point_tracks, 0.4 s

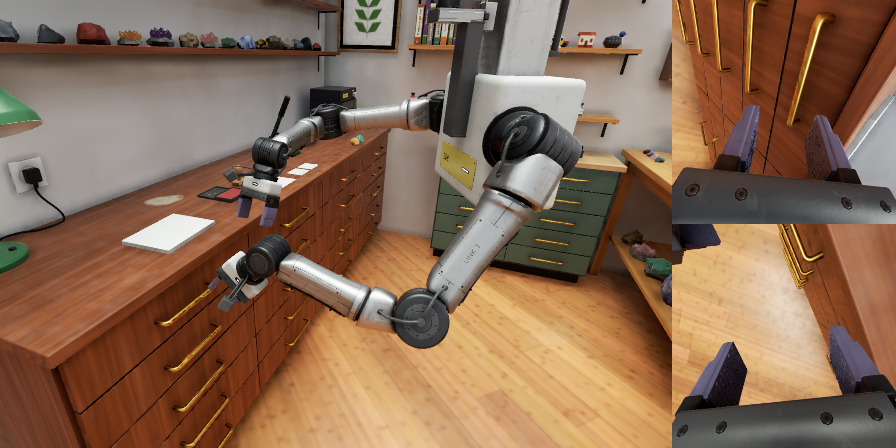R -215 -18 1009, -26 96 9, -81 -26 53, 80. L -257 156 882, -68 52 52, -64 -76 -7, 46. Base. Camera 631, 2 -91 -41
0: (264.5, 172.1, 0.999)
1: (267.2, 221.2, 0.983)
2: (240.9, 211.7, 1.036)
10: (253.2, 266.6, 0.820)
11: (214.4, 280.0, 0.880)
12: (233.3, 301.4, 0.884)
base: (0.000, 0.000, 0.000)

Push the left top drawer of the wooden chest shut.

done
